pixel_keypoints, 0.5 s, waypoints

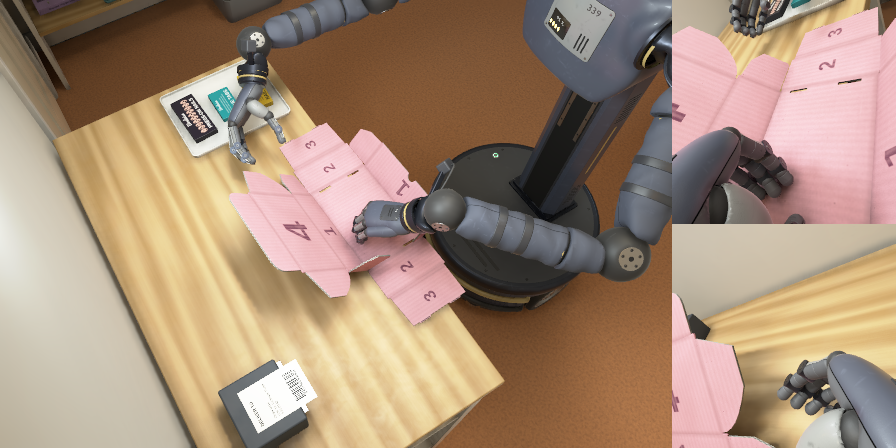R -147 -158 1247, 57 82 3, -82 57 -3, 59, tips 15 10 125, 21 84 126, 4 84 125, -13 85 121, -28 87 109. L 93 12 1236, 0 41 91, 95 29 -13, 25, tips 16 -31 122, 21 -73 125, 4 -70 124, -12 -75 121, -28 -77 109. Base. Camera 1891, -1 -47 -88

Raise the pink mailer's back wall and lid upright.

R407376502456423477423461478t500500500i500500500m500500500r500500500l500501500 L549475511558518509532506511t499510503i500500500m500496501r500500500 B500500500
